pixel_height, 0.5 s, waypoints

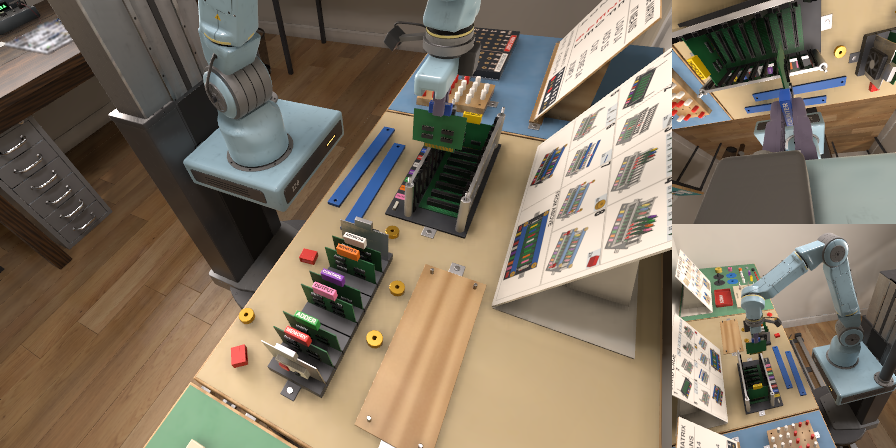R 130 353 538, 0 100 0, -47 0 -88, 9. Base. Camera 567, -9 76 65, 99 11 0

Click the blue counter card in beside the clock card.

R478072202500500500491
